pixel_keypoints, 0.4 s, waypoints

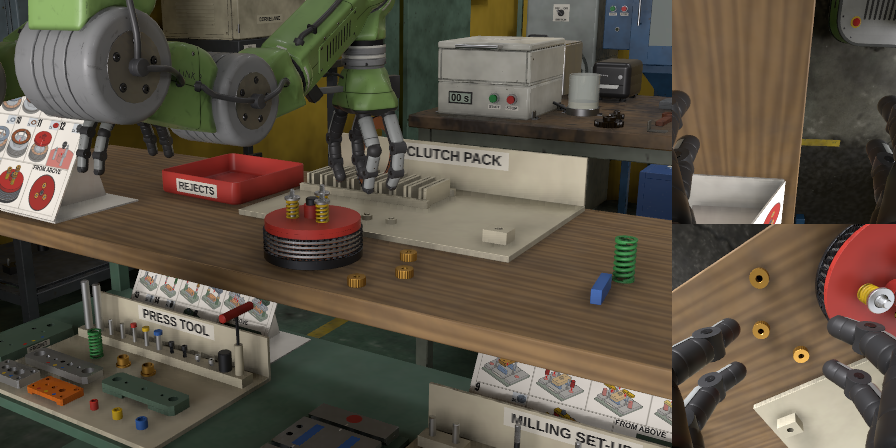R 40 -66 1164, 2 96 28, -47 -24 85, 61, tips 18 -38 147, 18 38 146, -18 38 147, -18 -38 147. L -333 -107 1348, 2 96 27, -55 24 -80, 126, tips 18 74 147, 18 -74 147, -18 -74 147, -18 74 147. Base. Camera 1302, -2 -96 -28

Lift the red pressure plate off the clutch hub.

R429298511454431522411422498t500500499i500500500m500500500r500500500 L285286500 B500500500
